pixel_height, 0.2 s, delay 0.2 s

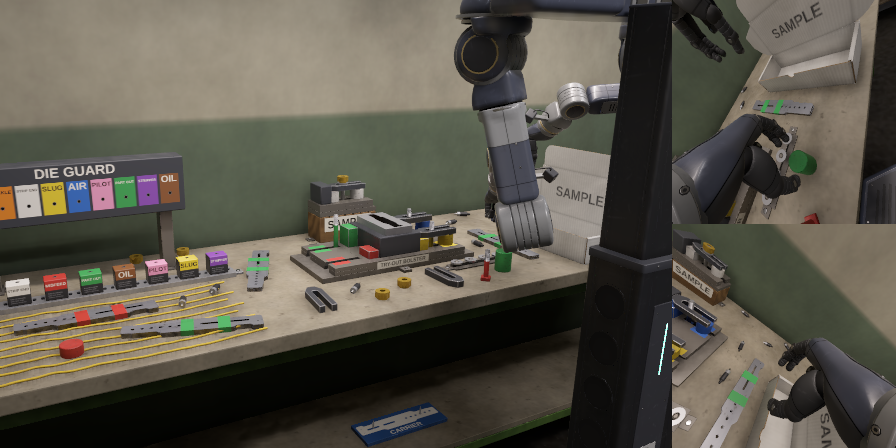R 487 299 1612, -7 99 13, -45 -15 88, 52, tips 15 13 124, 24 80 126, 6 80 126, -10 40 66, -21 39 60. L 415 426 1431, 0 100 -1, -30 -1 -95, 52, tips 15 -13 124, 24 -80 126, 6 -80 125, -10 -40 66, -21 -39 60. Base. Camera 518, 0 27 96, 100 -1 0

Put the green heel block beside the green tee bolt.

R517169219501500500501t500500500i500500500m500501500r500500500l500500500 L504243067t500501500i500500500m500499500r500500500l500500500 B500500500
